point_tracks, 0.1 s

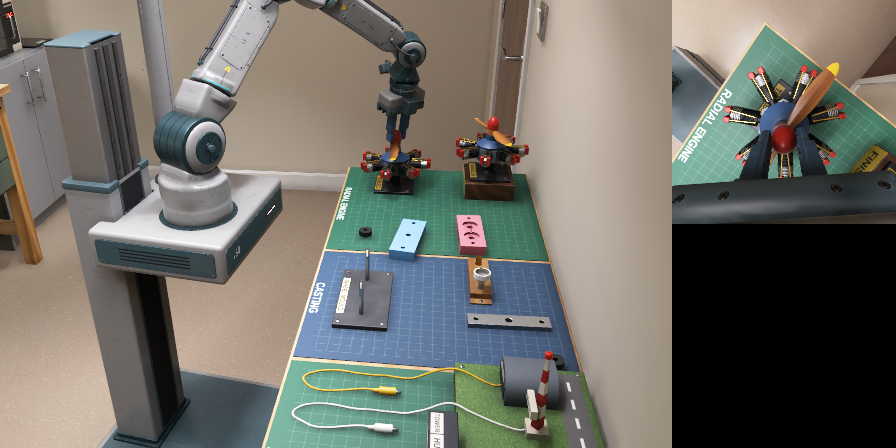R 151 -223 1682, -8 80 59, 83 -28 48, 27. Base. Camera 1530, -1 -89 -47
0: (401.6, 90.1, 1.611)
1: (387.8, 136.1, 1.671)
2: (402.4, 132.2, 1.693)
base: (0.000, 0.000, 0.000)

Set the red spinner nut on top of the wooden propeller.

0: (401.7, 93.4, 1.615)
1: (392.1, 138.2, 1.680)
2: (398.3, 136.5, 1.690)
